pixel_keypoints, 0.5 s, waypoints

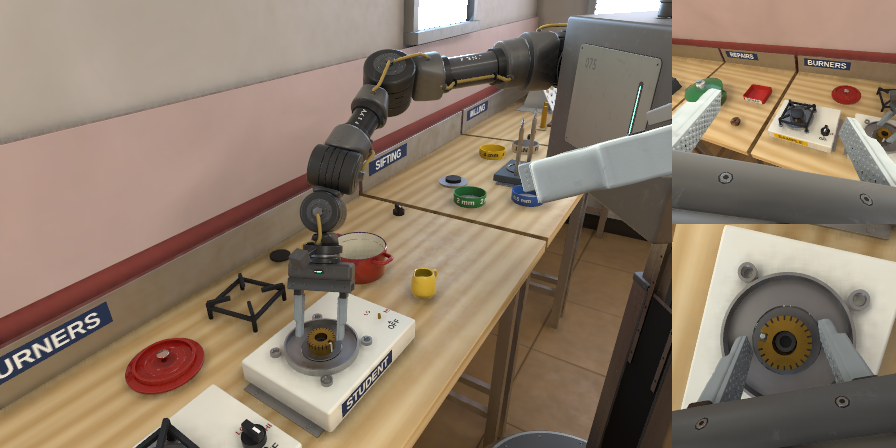R -28 188 798, -3 100 0, -98 -3 19, 62. L 130 -30 280, -91 23 34, 32 -11 94, 110. Camera 1464, -6 -89 -45

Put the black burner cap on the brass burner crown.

R481506556491607549453593570 L902334501
